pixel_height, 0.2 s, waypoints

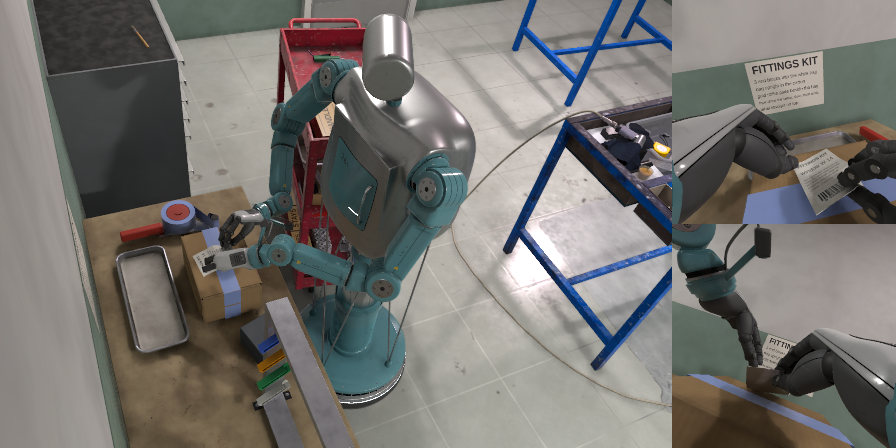R -168 1357 1131, -47 48 -74, -54 -82 -19, 0, tips 15 43 124, 21 53 125, 5 52 125. L -197 1347 1051, -51 78 37, 80 27 53, 10, tips 15 -34 124, 22 -59 125, 4 -59 125. Base. Camera 1526, 8 73 67, 99 -11 0

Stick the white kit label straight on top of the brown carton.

R231245161500508500500t501506497i500496498m499499498 L209257165t500500500 B500500500
